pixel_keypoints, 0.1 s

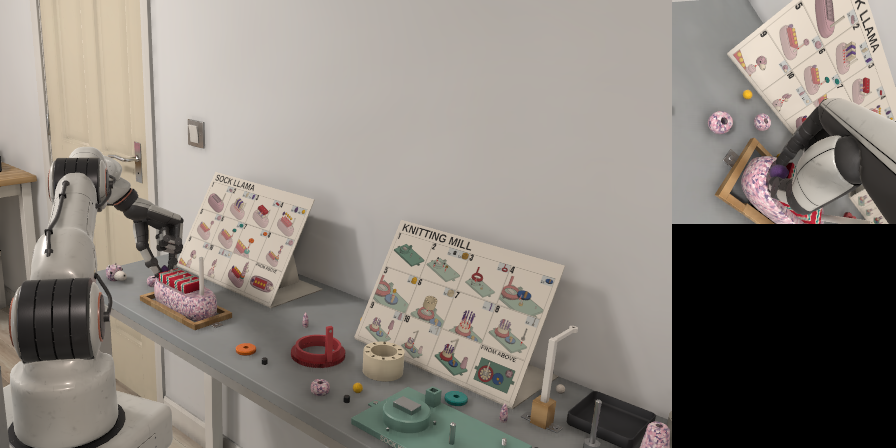R -444 114 1829, 20 98 1, 69 -15 71, 7, tips 20 45 176, 22 83 178, 10 64 89, -14 61 80, -31 60 72. Base. Camera 1552, 3 -96 -29

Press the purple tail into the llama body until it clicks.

R320494500326563501333561498t503520494i503480494m500500500r500500500l501500500 B500500500
